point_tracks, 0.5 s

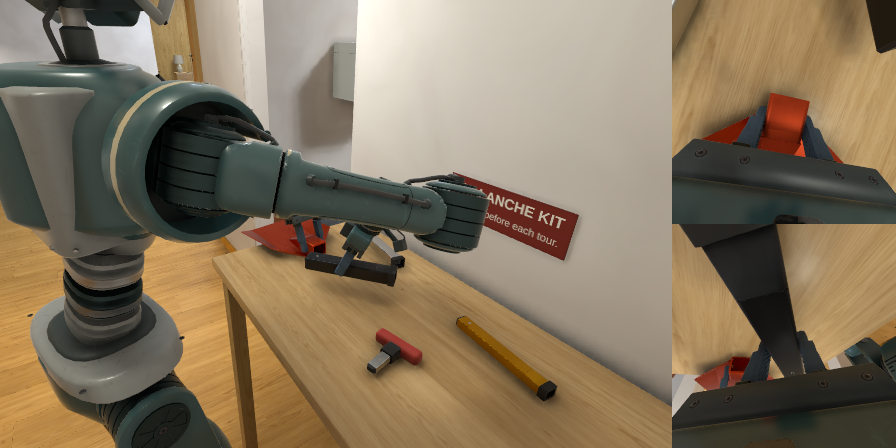R 18 97 901, -42 76 50, -31 40 -86, 37. L -65 58 1071, 22 96 15, -75 27 -60, 47. Base. Camera 542, 2 -90 -43
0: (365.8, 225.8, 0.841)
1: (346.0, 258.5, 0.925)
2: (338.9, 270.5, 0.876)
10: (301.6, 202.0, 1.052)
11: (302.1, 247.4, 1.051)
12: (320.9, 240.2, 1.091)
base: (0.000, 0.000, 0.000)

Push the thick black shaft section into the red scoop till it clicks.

0: (366.1, 234.8, 0.881)
1: (352.2, 265.4, 0.967)
2: (346.4, 268.1, 0.954)
10: (301.5, 202.1, 1.051)
11: (303.5, 246.9, 1.054)
12: (319.6, 240.6, 1.088)
